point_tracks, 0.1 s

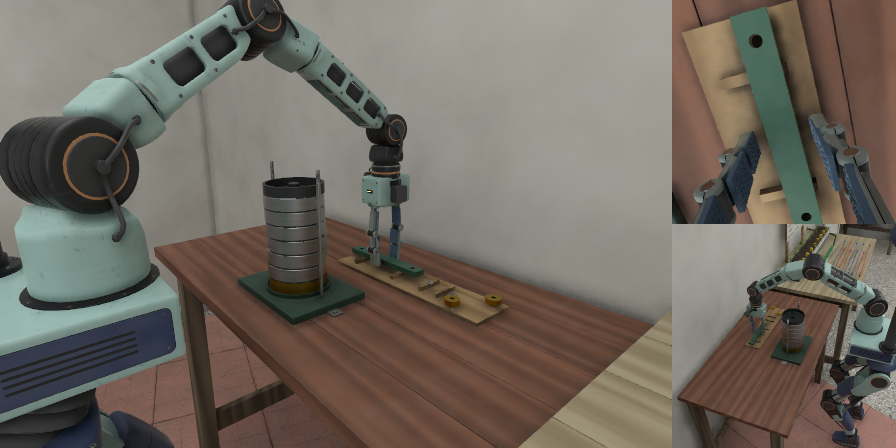R 114 67 970, 2 96 27, 79 -19 58, 50. Base. Camera 373, -2 -96 -27
0: (384.6, 201.5, 0.937)
1: (373.1, 255.4, 0.949)
2: (394.8, 248.6, 0.990)
base: (0.000, 0.000, 0.000)

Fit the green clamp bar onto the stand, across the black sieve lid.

0: (384.5, 201.5, 0.937)
1: (379.5, 253.3, 0.961)
2: (388.7, 250.4, 0.978)
